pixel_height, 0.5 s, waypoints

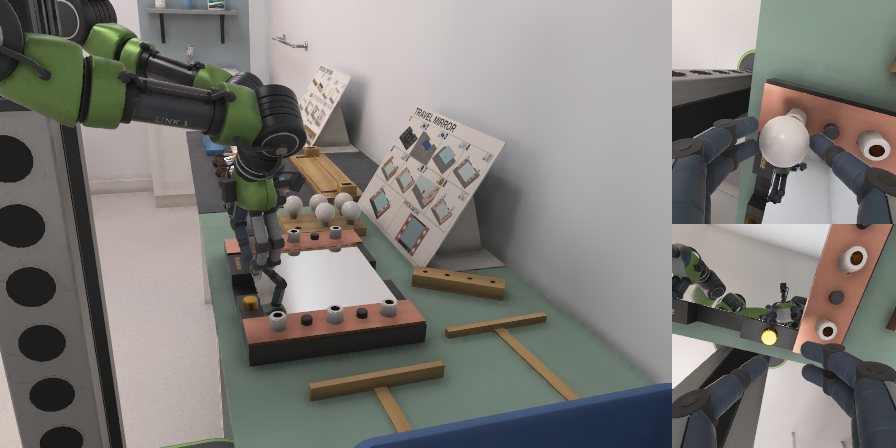R -116 373 784, 1 100 0, 58 0 -81, 31, tips 0 -24 145, 12 23 146, -12 23 146. L -162 403 1047, -24 97 -10, 89 26 37, 45, tips 0 32 145, 12 -31 147, -12 -30 146. Base. Camera 505, 1 37 93, 100 -3 0

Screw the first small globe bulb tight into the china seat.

R254258131500500500499t500500501i500501500m500500500 L249214102501370501501t500500500i500499500m500499500 B500500500
